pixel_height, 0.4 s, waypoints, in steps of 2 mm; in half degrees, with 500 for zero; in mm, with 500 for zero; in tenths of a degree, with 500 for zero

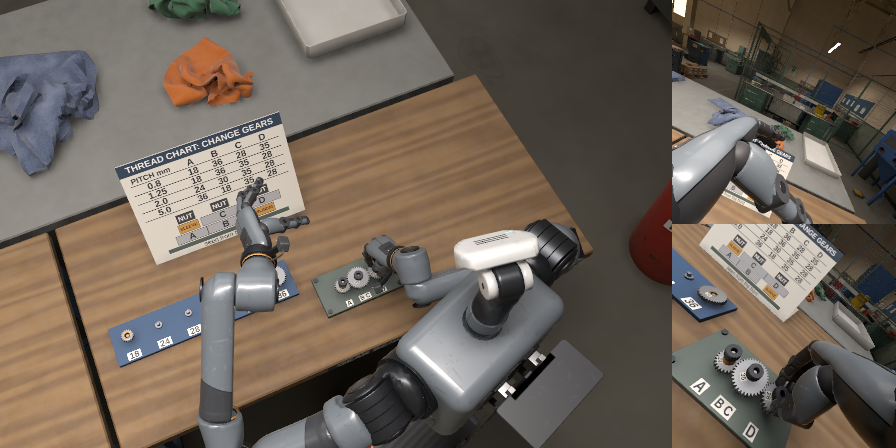R 110 1652 717, -1 100 -2, -51 1 86, 16, tips 17 29 124, 25 62 125, 6 62 124, -14 42 57. L -104 1217 661, 53 45 71, 79 4 -61, 96, tips 17 13 122, 29 -106 123, 6 -107 125, -18 -107 121. Base. Camera 2581, 0 89 45, 100 0 0

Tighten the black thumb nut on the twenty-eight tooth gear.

R375265465501582498485t501512497i499494498m500496498r500500500 L279202682 B500500500
